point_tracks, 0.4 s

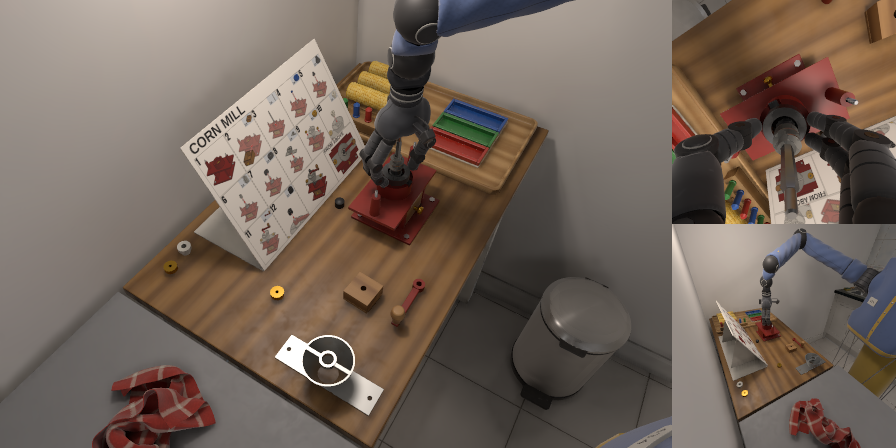R 127 -116 1070, 0 64 77, -89 35 -29, 58, tips 0 -41 177, 15 39 178, -15 40 178. Base. Camera 873, 0 -64 -77
0: (401.6, 121.8, 0.977)
1: (411.7, 161.4, 1.081)
2: (379.6, 173.5, 1.058)
3: (0.000, -0.041, 0.177)
4: (0.015, 0.039, 0.178)
5: (-0.015, 0.040, 0.178)
base: (0.000, 0.000, 0.000)

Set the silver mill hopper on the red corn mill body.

0: (401.6, 120.8, 0.975)
1: (412.1, 160.4, 1.079)
2: (379.3, 172.7, 1.056)
4: (0.015, 0.041, 0.178)
